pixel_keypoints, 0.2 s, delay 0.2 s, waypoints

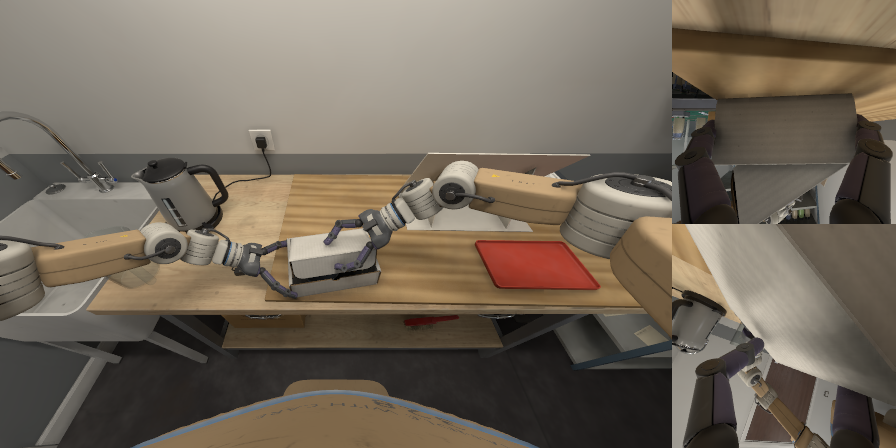R -4 69 547, -79 51 33, 38 84 -38, 50, tips 0 -32 146, 0 35 147. L -118 122 626, 81 29 50, -14 -73 66, 126, tips 0 82 141, 0 -81 141. Base. Head 0 48. Camera 594, 0 -67 -75

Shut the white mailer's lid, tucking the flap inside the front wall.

R540520519494536514502564544t500500500i500488499 L414550500457532500457601500t500472509i500543509 B501500500 E501499
